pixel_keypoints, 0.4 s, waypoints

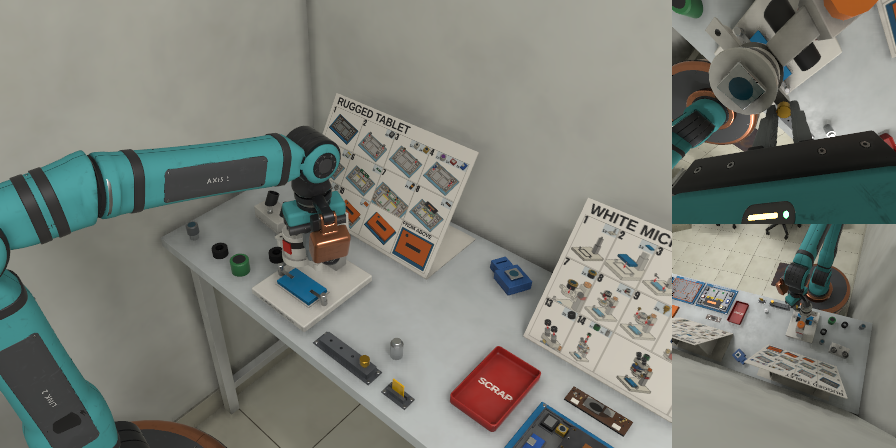R -38 54 1181, 3 78 62, 94 -23 24, 19. Base. Camera 934, -3 -78 -62

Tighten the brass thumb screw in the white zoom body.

R477467498472541501488538496
